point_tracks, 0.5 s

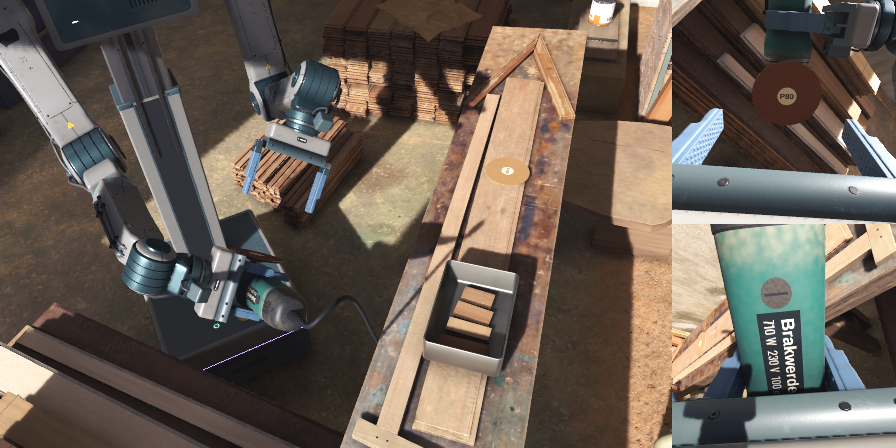R -101 121 1014, 88 27 39, -29 96 0, 59. L -100 -49 1080, -31 95 8, -89 -26 -37, 110. Camera 1746, -8 -70 -71
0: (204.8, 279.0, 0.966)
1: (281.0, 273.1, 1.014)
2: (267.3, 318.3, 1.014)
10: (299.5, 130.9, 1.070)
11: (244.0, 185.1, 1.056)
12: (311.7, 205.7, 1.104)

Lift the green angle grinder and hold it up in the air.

0: (202.7, 276.8, 0.964)
1: (279.2, 274.7, 1.006)
2: (266.1, 313.5, 1.011)
10: (298.9, 129.5, 1.070)
11: (243.4, 183.7, 1.056)
12: (311.2, 204.4, 1.104)
